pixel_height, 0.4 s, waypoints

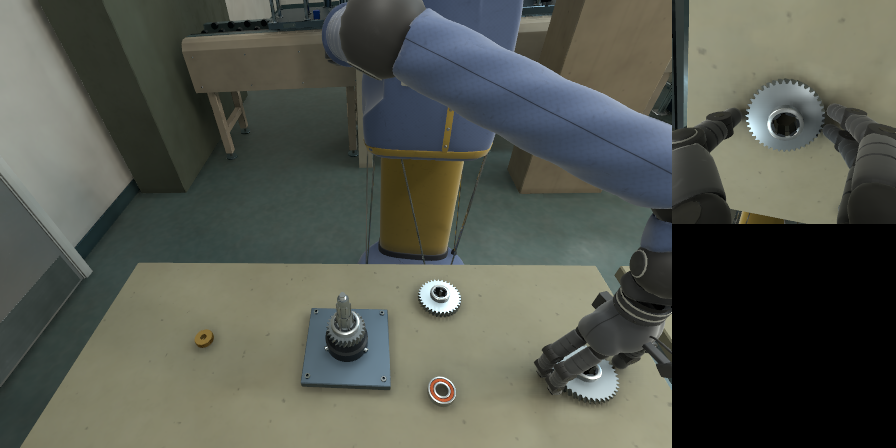R 388 627 294, 0 100 1, -98 0 -20, 112, tips 0 -68 176, 15 66 178, -15 67 178. Base. Camera 649, -5 67 74, 100 7 0

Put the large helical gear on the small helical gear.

R585367021500501500487t500509500i500491500m500492500 B500500500
